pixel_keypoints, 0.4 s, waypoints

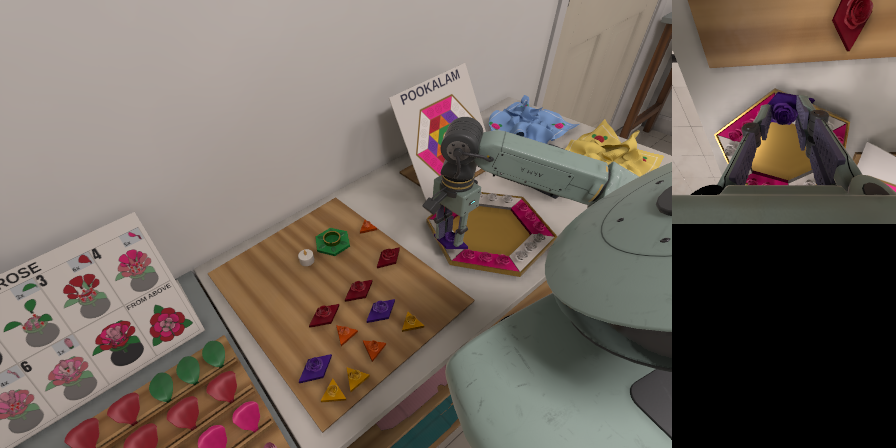R 264 22 916, 12 72 68, -56 -52 64, 31. Base. Camera 761, -12 -72 -68

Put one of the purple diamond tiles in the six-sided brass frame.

R642442531638506539632498518
